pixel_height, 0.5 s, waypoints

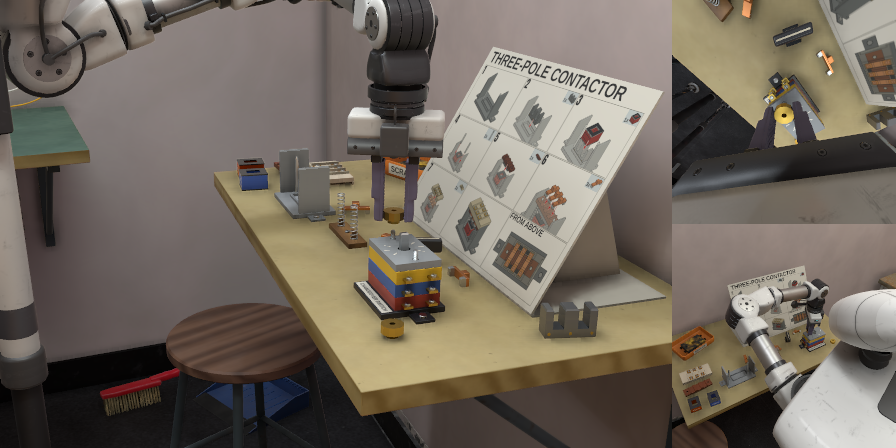R 70 323 994, -1 100 0, 99 1 -13, 25. Base. Camera 424, 0 32 95, 100 0 0

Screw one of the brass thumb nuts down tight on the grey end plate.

R392216093500498499489 B500500500
